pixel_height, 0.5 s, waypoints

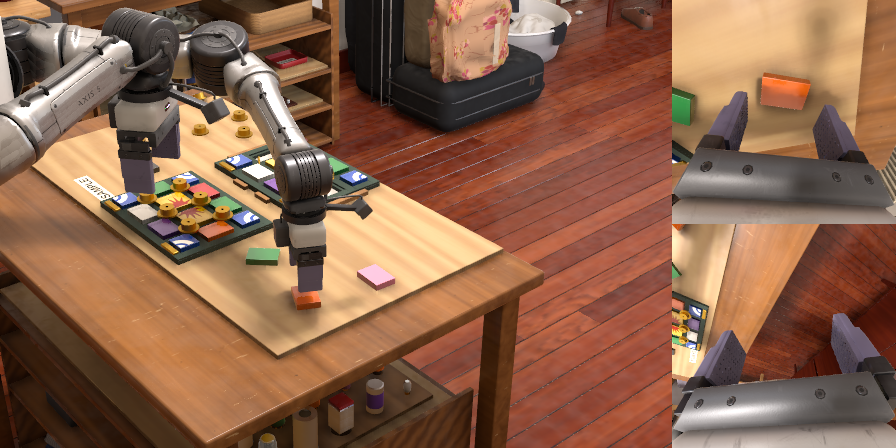R -247 633 1282, 0 100 0, -19 0 -98, 94. L -56 924 1485, 0 100 0, 20 0 -98, 72. Base. Camera 991, 0 49 87, 100 1 0

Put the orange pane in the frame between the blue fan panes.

R152165359 L305282042500498500500 B500500500
